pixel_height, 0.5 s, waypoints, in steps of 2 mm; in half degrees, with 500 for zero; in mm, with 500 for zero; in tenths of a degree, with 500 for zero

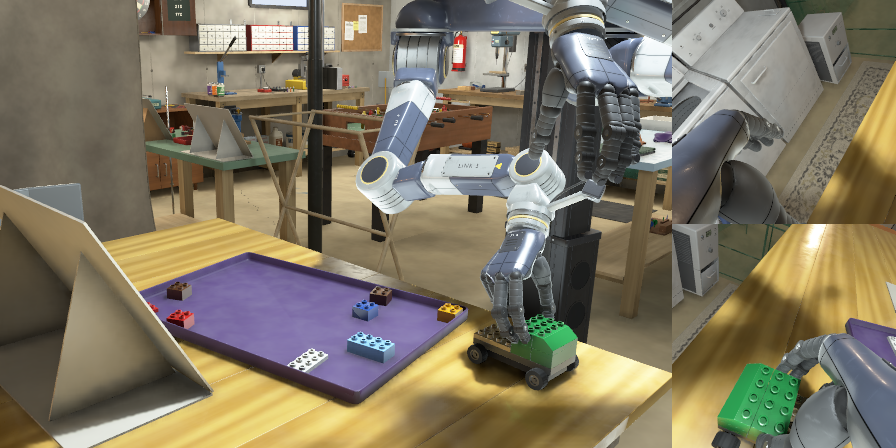R 280 389 853, 22 94 -27, -75 -2 -66, 58, tips 16 10 124, 25 83 125, 7 83 124, -10 43 56, -22 42 51. L 247 126 712, -16 99 -3, -19 -1 98, 96, tips 15 12 123, 21 -106 124, 4 -106 125, -13 -107 122, -28 -104 102. Base. Camera 1426, 0 27 96, 100 -1 0

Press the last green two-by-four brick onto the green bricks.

R532319523501500500507t500496500i501504500m500504500r500499500l500500500 L561159649 B500500500
